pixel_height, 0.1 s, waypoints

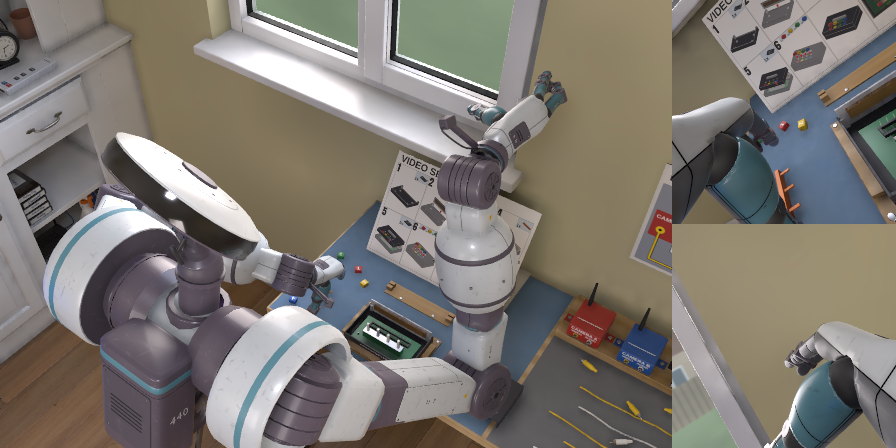R 314 814 1140, 4 26 97, 91 -40 7, 119, tips 21 -14 152, 30 130 154, 6 130 155. L -46 1484 1220, -5 99 13, -53 9 -84, 85, tips 22 14 152, 22 -129 153, 9 -54 93. Base. Camera 1549, -1 71 71, 100 1 0

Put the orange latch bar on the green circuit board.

R510095736500501500500t500500500 L317290058497497514501t500500501i500500500m500500500 B500500500
